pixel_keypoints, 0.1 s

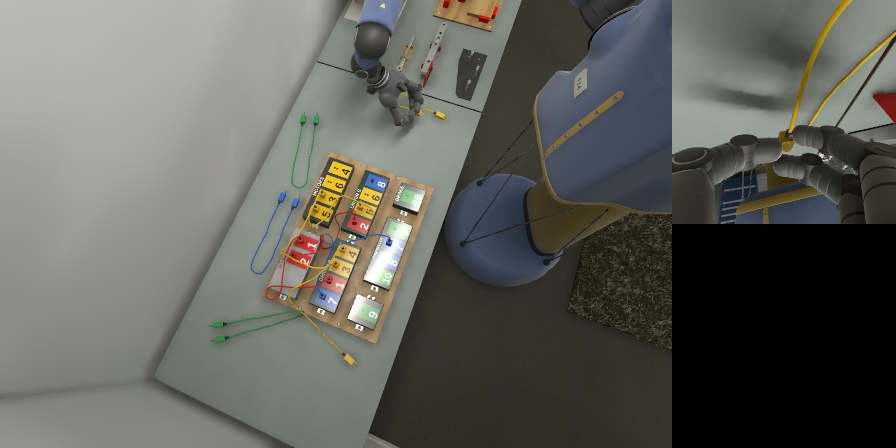R 251 -358 1267, 66 30 69, 35 -93 8, 0, tips 0 -13 158, 15 17 162, -15 0 157. Base. Camera 2005, -5 -32 -95

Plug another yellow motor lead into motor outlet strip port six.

R551300484570336487572328488t500508495i500488494m500499500 B500500500
